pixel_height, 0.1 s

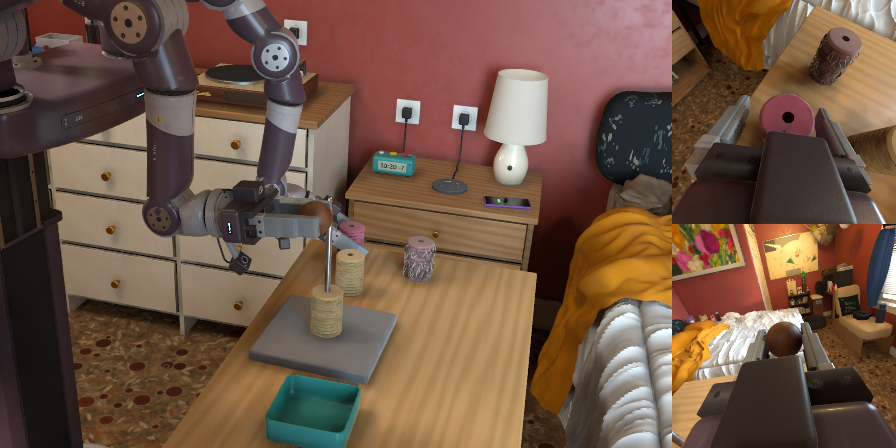R -10 444 992, 95 -11 -30, -30 0 -95, 47. L 74 734 1527, 82 57 6, 7 0 -100, 94. Base. Camera 776, 2 41 91, 100 -4 0

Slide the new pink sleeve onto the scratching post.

R316218333500500500490 L357240044500500500460 B500500500
